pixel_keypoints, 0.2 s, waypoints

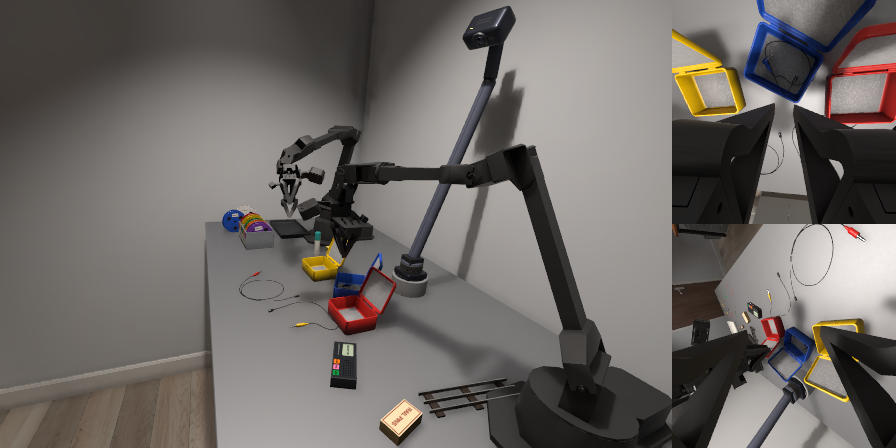R -133 -48 901, 13 85 -51, -13 52 84, 66. L 15 71 779, -6 91 40, 27 40 -88, 17. Camera 408, 7 -96 -27

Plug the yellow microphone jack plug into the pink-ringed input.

L506472483501546472502535485
